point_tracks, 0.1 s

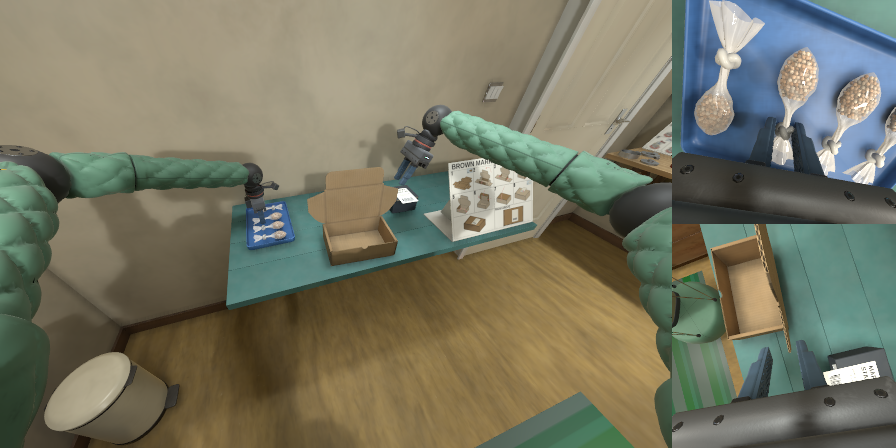R 230 -161 799, -40 76 50, -22 -62 76, 31. L -317 -21 961, 0 77 64, 40 59 -71, 21. Base. Head 4 39. Camera 614, 0 -77 -64
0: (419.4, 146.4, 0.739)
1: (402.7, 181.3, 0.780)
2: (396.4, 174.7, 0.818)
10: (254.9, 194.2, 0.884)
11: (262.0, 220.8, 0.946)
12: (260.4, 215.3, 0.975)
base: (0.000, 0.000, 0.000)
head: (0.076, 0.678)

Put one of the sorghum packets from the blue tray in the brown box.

0: (419.3, 146.4, 0.739)
1: (402.6, 181.3, 0.780)
2: (396.3, 174.7, 0.819)
10: (253.7, 188.9, 0.869)
11: (260.7, 215.5, 0.936)
12: (259.6, 211.7, 0.956)
